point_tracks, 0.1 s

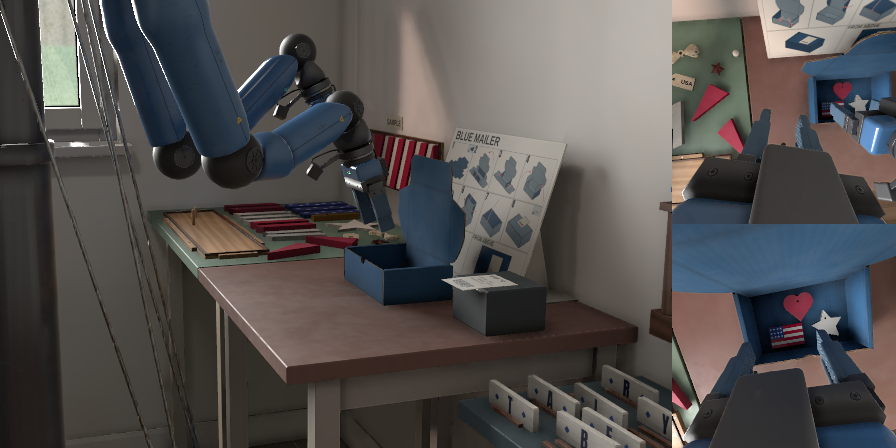R 80 -7 1709, 30 92 26, 32 16 -93, 83. L 19 -153 1839, 43 87 24, 9 22 -97, 35. Base. Camera 427, 0 -98 -18
0: (358.3, 161.3, 1.678)
1: (366.9, 215.3, 1.757)
2: (386.1, 223.8, 1.661)
10: (319.2, 97.2, 1.811)
11: (345.6, 151.3, 1.812)
12: (343.0, 147.6, 1.866)
base: (0.000, 0.000, 0.000)

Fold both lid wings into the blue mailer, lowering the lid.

0: (360.7, 159.8, 1.670)
1: (371.9, 215.3, 1.732)
2: (385.0, 220.7, 1.675)
10: (321.1, 97.9, 1.813)
11: (346.8, 152.0, 1.811)
12: (345.8, 148.2, 1.865)
